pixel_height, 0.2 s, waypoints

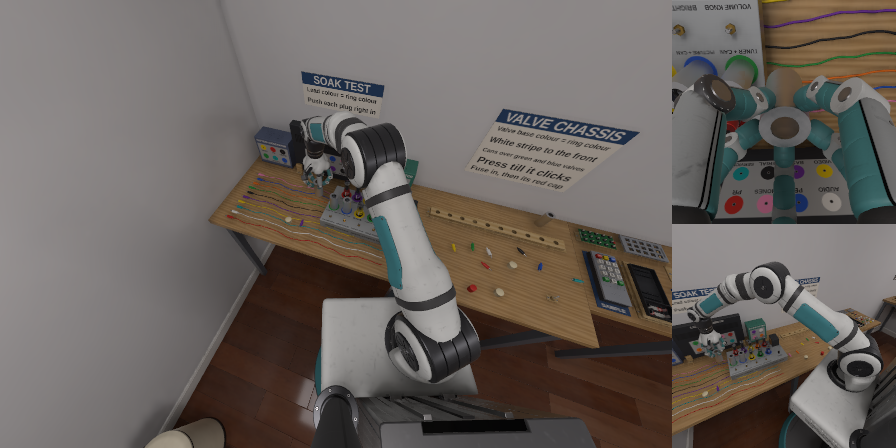R -76 702 669, 0 100 0, -24 0 97, 33, tips 0 -24 146, 24 -7 146, 15 20 146, -14 20 146, -23 -7 146. Base. Camera 912, 0 84 55, 100 0 0

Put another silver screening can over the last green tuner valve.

R329183220500502499485t500518490i471508483m484478485r515479486l527509484 B500500500
